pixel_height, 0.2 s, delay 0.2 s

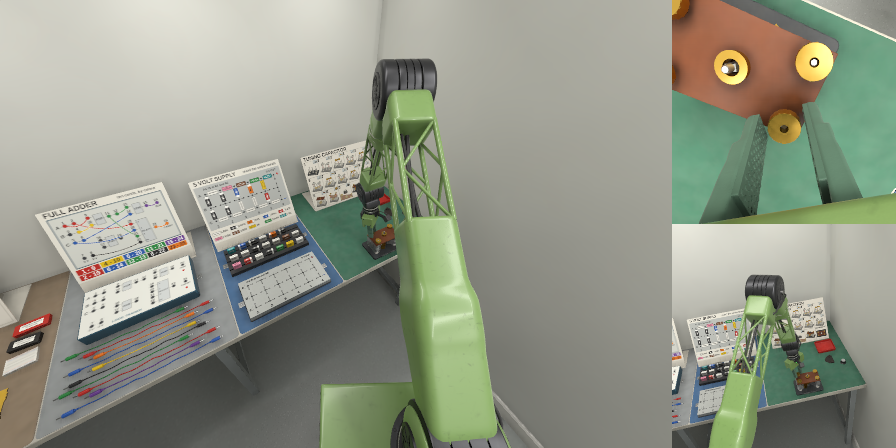R 169 829 804, 14 99 -6, -40 0 -91, 32. Base. Head -1 44. Camera 919, 0 69 72, 100 0 0

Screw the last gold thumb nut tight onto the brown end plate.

R371233090500423502500 B500500500 E499500
